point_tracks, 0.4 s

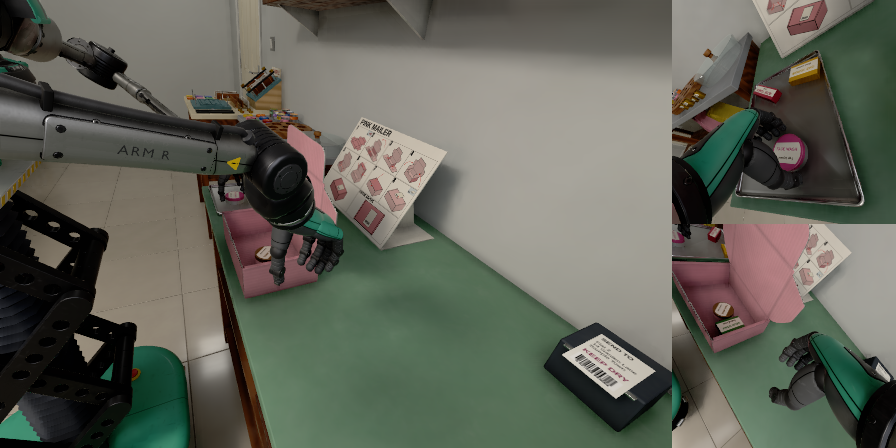R -65 66 468, -23 84 49, 55 -30 78, 43, tips 15 18 125, 21 76 125, 4 76 125, -12 77 122, -27 78 109. L -325 -96 992, -9 87 48, -68 29 -67, 72, tips 15 -4 125, 21 -92 126, 4 -89 126, -12 -90 122, -27 -88 109. Base. Camera 457, 9 -87 -49
0: (307.2, 196.6, 0.409)
1: (277.9, 275.6, 0.443)
2: (305.5, 258.3, 0.493)
3: (0.015, 0.018, 0.125)
4: (0.021, 0.076, 0.125)
5: (0.004, 0.076, 0.125)
6: (-0.012, 0.077, 0.122)
7: (-0.027, 0.078, 0.109)
10: (231.6, 156.8, 0.935)
11: (220.8, 196.6, 0.962)
12: (246.5, 190.1, 1.023)
13: (0.015, -0.004, 0.125)
14: (0.021, -0.092, 0.126)
15: (0.004, -0.089, 0.126)
16: (-0.012, -0.090, 0.122)
17: (-0.027, -0.088, 0.109)
base: (0.000, 0.000, 0.000)

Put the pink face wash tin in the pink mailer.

0: (307.2, 196.7, 0.409)
1: (277.9, 275.6, 0.443)
2: (305.4, 258.4, 0.492)
6: (-0.012, 0.076, 0.121)
10: (231.4, 158.6, 0.936)
11: (223.9, 197.4, 0.970)
12: (243.7, 192.3, 1.017)
13: (0.015, -0.009, 0.125)
14: (0.021, -0.077, 0.126)
15: (0.004, -0.080, 0.126)
16: (-0.012, -0.077, 0.122)
17: (-0.027, -0.076, 0.110)
